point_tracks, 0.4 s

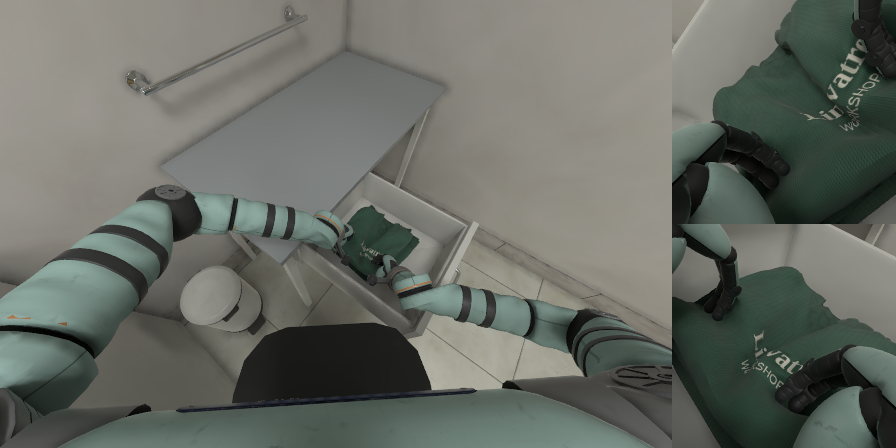R 108 139 663, -46 43 78, 34 -73 60, 54, tips 13 7 104, 18 72 105, 3 74 105. L 16 65 705, -15 57 81, -62 58 -53, 52, tips 13 -10 104, 17 -75 104, 3 -74 104. Base. Head -3 52. Camera 732, 1 -51 -86
0: (399.1, 257.8, 0.569)
1: (368.4, 281.1, 0.641)
2: (374.5, 259.9, 0.685)
3: (0.013, 0.007, 0.104)
4: (0.018, 0.072, 0.105)
5: (0.003, 0.074, 0.105)
10: (347.8, 221.7, 0.608)
11: (333.0, 251.0, 0.686)
12: (347.0, 236.6, 0.723)
13: (0.013, -0.010, 0.104)
14: (0.017, -0.075, 0.104)
15: (0.003, -0.074, 0.104)
base: (0.000, 0.000, 0.000)
head: (-0.052, 0.900)

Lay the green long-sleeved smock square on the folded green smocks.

0: (398.4, 257.7, 0.557)
1: (366.9, 282.0, 0.627)
2: (373.2, 260.5, 0.672)
5: (0.003, 0.075, 0.106)
10: (346.6, 221.0, 0.594)
11: (331.8, 250.6, 0.672)
12: (344.8, 237.4, 0.708)
14: (0.018, -0.068, 0.105)
15: (0.004, -0.068, 0.105)
